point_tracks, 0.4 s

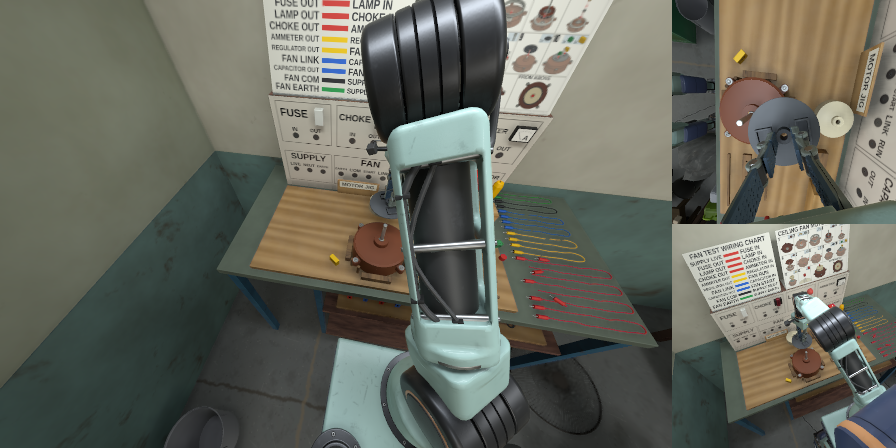R 174 -85 704, 0 63 78, -19 -76 62, 25. Base. Camera 722, 0 -63 -78
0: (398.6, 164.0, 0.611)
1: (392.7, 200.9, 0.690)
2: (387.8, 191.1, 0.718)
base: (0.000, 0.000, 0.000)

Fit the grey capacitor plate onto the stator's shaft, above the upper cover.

0: (406.1, 168.1, 0.596)
1: (397.4, 204.8, 0.676)
2: (396.1, 195.8, 0.701)
